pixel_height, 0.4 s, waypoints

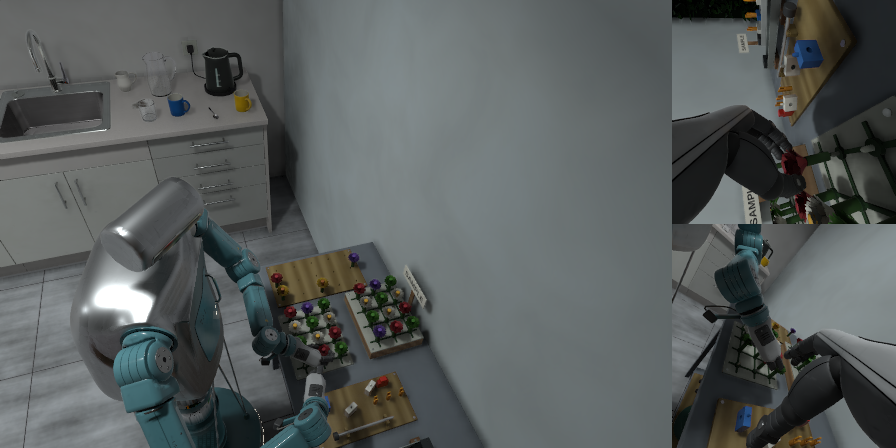R 16 1231 567, 3 97 26, 10 -26 96, 96, tips 15 -12 123, 21 106 124, 4 106 125. L 42 1345 762, 48 64 59, -81 6 59, 34, tips 15 -21 125, 21 -70 126, 4 -69 125. Base. Camera 1424, 5 70 71, 100 -6 0

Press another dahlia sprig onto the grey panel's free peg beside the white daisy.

R313393193t500500500i500500500 L321353068500500500485t500496500i500503499m500501500 B500500500
